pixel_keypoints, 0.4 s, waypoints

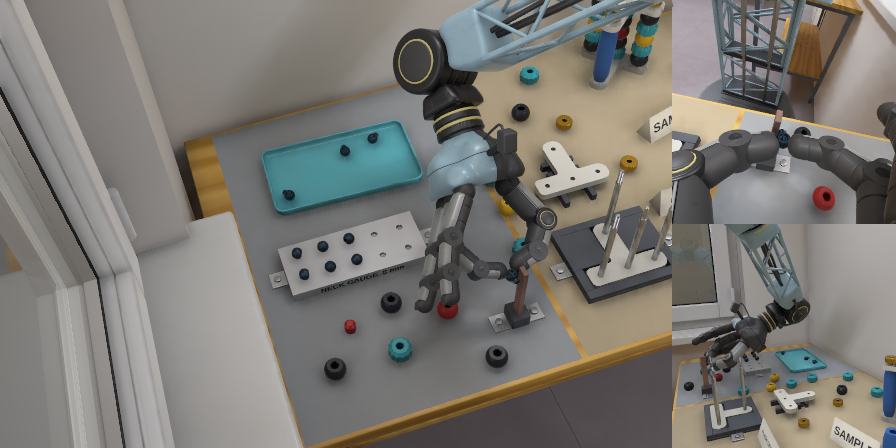R 208 58 1018, 30 94 -17, -92 24 -30, 7, tips 0 -17 159, 30 95 176, 0 14 161, -30 105 172. Base. Camera 1715, -8 -62 -78

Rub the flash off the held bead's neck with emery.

R637460528675593527662598529t500510494i500500500m500484491r500504497 B500500500
